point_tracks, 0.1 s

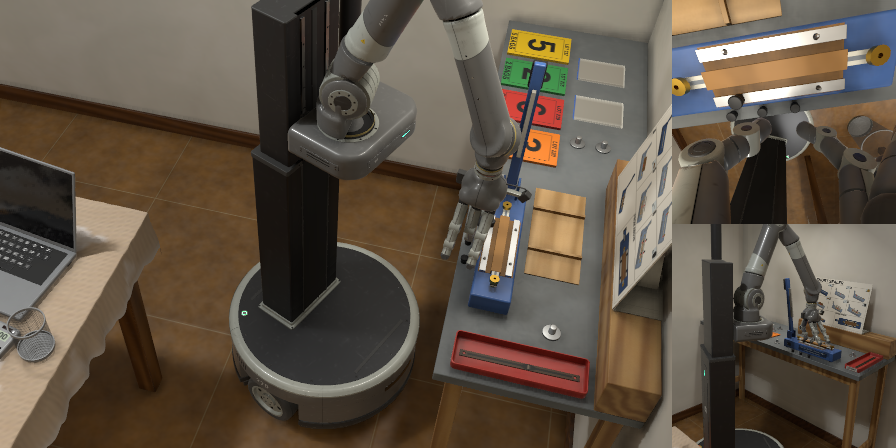R 326 5 1881, -2 67 74, -44 66 -61, 29, tips 0 -27 175, 30 124 157, 0 25 178, -30 123 159. Base. Camera 1495, 2 -67 -74
0: (482.9, 188.8, 1.792)
1: (478.6, 218.3, 1.896)
2: (471.5, 232.1, 1.866)
3: (0.000, -0.027, 0.175)
4: (0.030, 0.124, 0.157)
5: (0.000, 0.025, 0.178)
6: (-0.030, 0.123, 0.159)
base: (0.000, 0.000, 0.000)

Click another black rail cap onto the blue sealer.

0: (475.4, 204.8, 1.811)
1: (471.4, 233.2, 1.915)
2: (464.2, 247.1, 1.885)
4: (0.030, 0.126, 0.157)
6: (-0.030, 0.125, 0.156)
